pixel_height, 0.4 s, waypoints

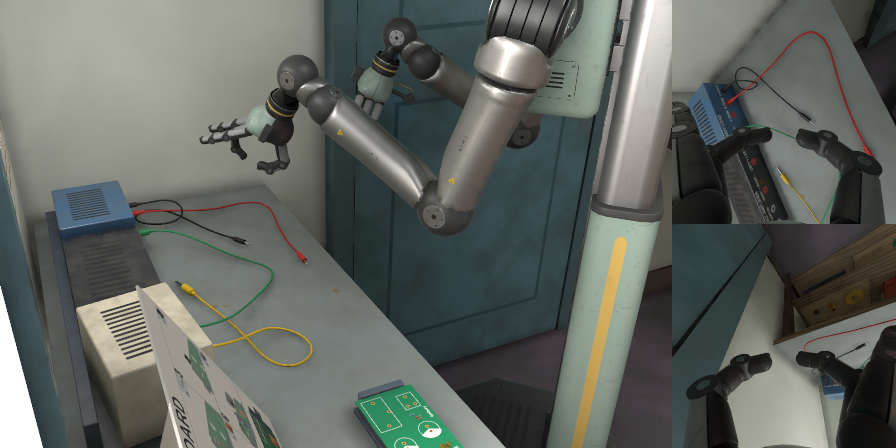R 44 513 1513, -41 91 7, -5 6 -100, 24, tips 0 -22 129, 23 103 129, 0 20 131, -23 102 129. L -174 516 1290, -45 85 29, 86 50 -12, 24, tips 0 22 129, 23 -101 130, 0 -20 130, -23 -101 130. Base. Camera 691, 0 45 89, 100 0 0

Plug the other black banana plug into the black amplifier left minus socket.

R354125178500500500499t500500500i500500500m500501500r500500500 L248167166505490496496t500498499i500498499m500501500r500498498 B500500500
